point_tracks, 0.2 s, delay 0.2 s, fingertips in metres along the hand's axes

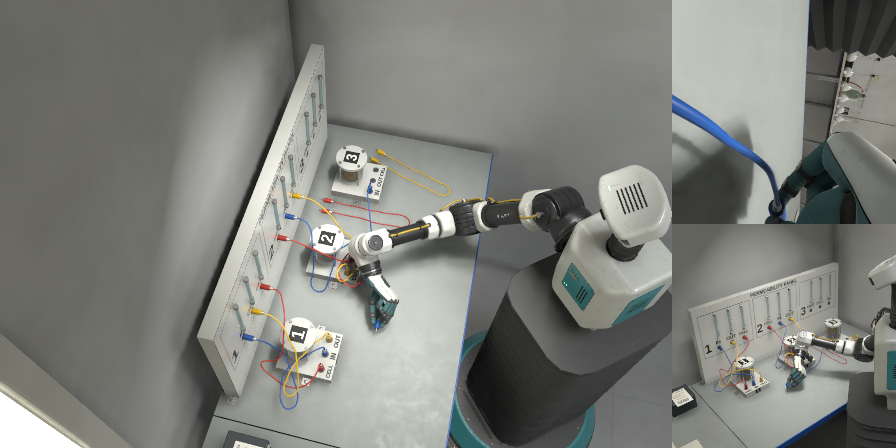R 120 282 1858, -29 95 10, 93 31 -18, 2, tips 15 36 124, 15 60 126, 7 45 63, -10 42 56, -22 42 51. Base. Camera 1762, -1 -53 -85
0: (389.3, 281.6, 1.847)
1: (373.2, 319.7, 1.860)
2: (380.3, 322.2, 1.856)
3 thumb: (0.015, 0.036, 0.124)
4 index: (0.015, 0.060, 0.126)
5 middle: (0.007, 0.045, 0.063)
6 ring: (-0.010, 0.042, 0.056)
7 little: (-0.022, 0.042, 0.051)
base: (0.000, 0.000, 0.000)

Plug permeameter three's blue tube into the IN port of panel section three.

0: (389.3, 263.6, 1.750)
1: (365.3, 297.9, 1.783)
2: (371.6, 301.4, 1.783)
3 thumb: (0.016, 0.049, 0.120)
4 index: (0.018, 0.045, 0.120)
6 ring: (-0.010, 0.043, 0.056)
